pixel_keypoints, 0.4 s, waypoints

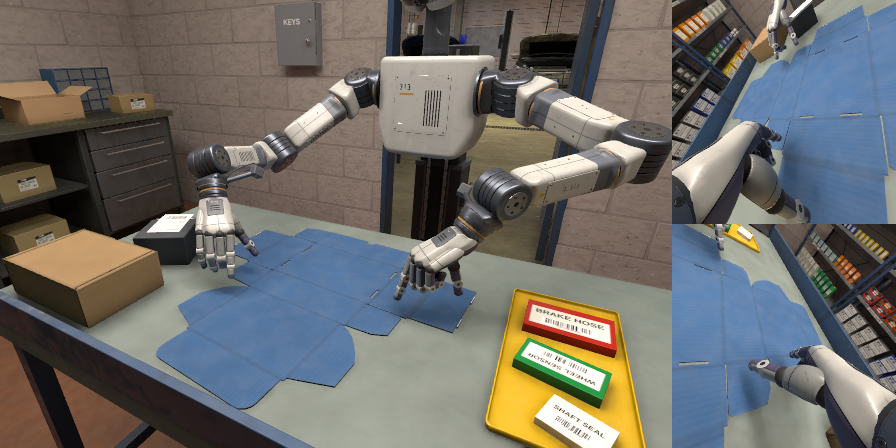R -236 79 850, 1 92 40, 28 38 -88, 28, tips 73 51 109, 17 120 117, 4 67 115, -14 81 118, -34 84 105. L 173 129 725, 1 92 39, 99 -5 9, 71, tips 16 12 123, 15 -105 124, 6 -44 75, -10 -40 66, -21 -39 60. Base. Camera 450, -1 -92 -40

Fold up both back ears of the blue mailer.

R386476500392539521393566477t443436514i497486506m502476460r504459449l513455457 L596514500615598501566603500t500500500i500500500m500500500r500500499l500499499 B500500500
